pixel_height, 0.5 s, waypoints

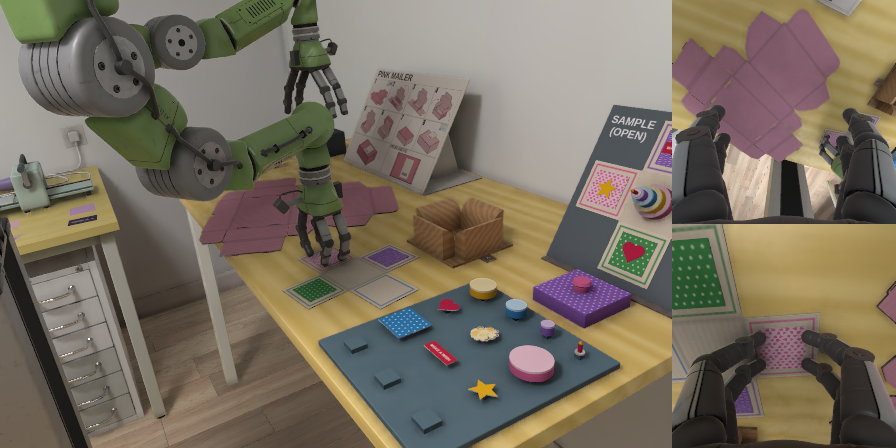R -69 460 939, 0 100 0, -55 0 84, 38, tips 18 -27 146, 18 27 146, -18 29 146, -18 -31 147. L -72 227 1213, 0 100 0, 73 0 -69, 126, tips 18 74 147, 18 -74 147, -18 -74 147, -18 74 147. Base. Camera 476, -4 39 92, 99 10 0

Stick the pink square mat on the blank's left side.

R324251016500500500513t500493501i500506500m500505501r500497500 L314108249 B500500500
